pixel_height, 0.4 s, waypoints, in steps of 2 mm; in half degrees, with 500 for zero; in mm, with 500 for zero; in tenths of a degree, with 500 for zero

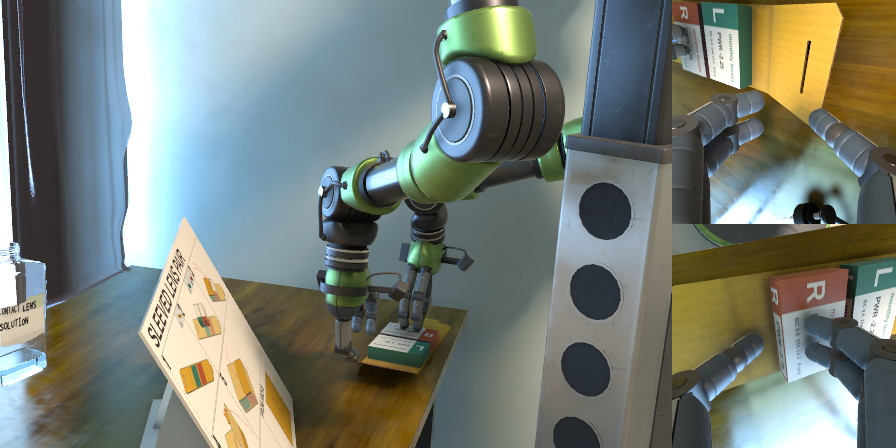R 157 492 1351, -14 92 -36, -32 -38 -87, 31, tips 0 -24 146, 12 23 147, -12 24 147. L 53 450 1160, 19 85 49, -30 53 -80, 34, tips 0 28 147, 12 -23 146, -12 -23 146. Base. Camera 1272, 1 23 97, 100 -4 0

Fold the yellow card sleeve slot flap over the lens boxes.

R414324388501500499498t500500500i500498501m500497500 L364313425501500499492t500491498i500500500m500500500 B500500500
